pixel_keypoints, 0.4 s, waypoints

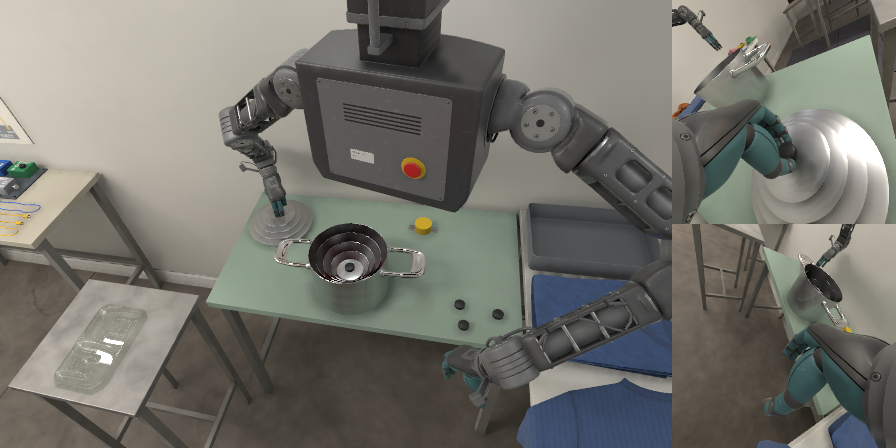R 279 354 958, 21 78 60, -52 -43 74, 79, tips 15 0 124, 21 93 125, 4 94 126, -12 94 122. L -217 -50 1635, 12 71 70, -39 -62 69, 24, tips 14 -26 124, 23 -65 125, 6 -65 125, -11 -43 56. Base. Camera 1171, -11 -70 -71

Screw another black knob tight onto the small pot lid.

R625692500643764502611720497t500500500i500500500m500500500r500500500 L434442499434474500448483499t500512500i500487500m500487500r500502505
